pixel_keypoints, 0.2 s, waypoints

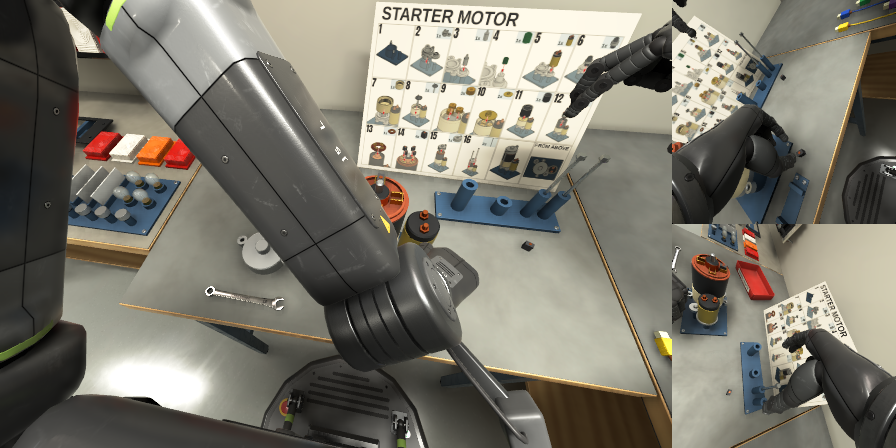R 341 -119 311, 2 54 84, -71 -58 39, 92, tips 15 -7 124, 23 100 125, 6 100 125, -10 40 66, -22 39 60. L 133 115 373, 3 54 84, -77 54 -33, 11, tips 15 -28 124, 15 -65 125, 6 -43 74, -10 -40 66, -21 -39 59. Base. Camera 1268, -3 -55 -84

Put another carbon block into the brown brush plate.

R890155503847382499735318504t500500500i500501500m500500500r500500500l500500500 L615581570584635554594617550t500500500i500500500m500500499r500500500l499500499 B500500500
